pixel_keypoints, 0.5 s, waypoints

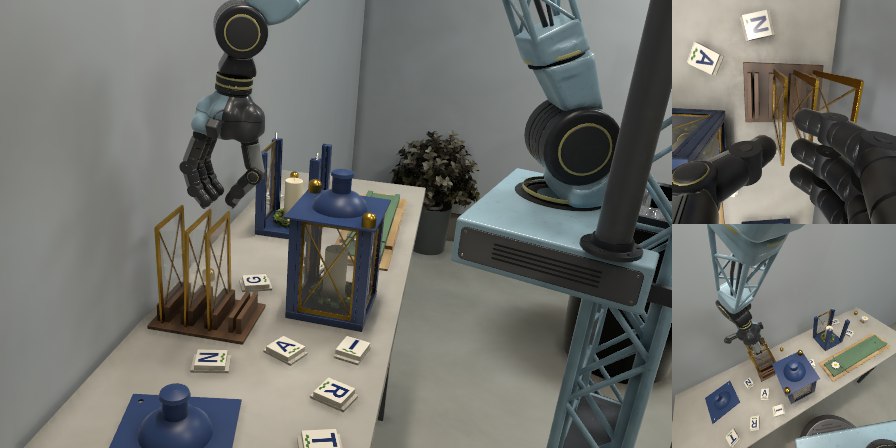R -197 -55 1146, -17 90 39, -96 -23 12, 13, tips 0 -20 176, 30 18 178, 0 17 178, -30 17 178. Camera 651, 7 -92 -38

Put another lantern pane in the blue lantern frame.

R392396515393495515378490514t500500500i500500500m500501500r500500500
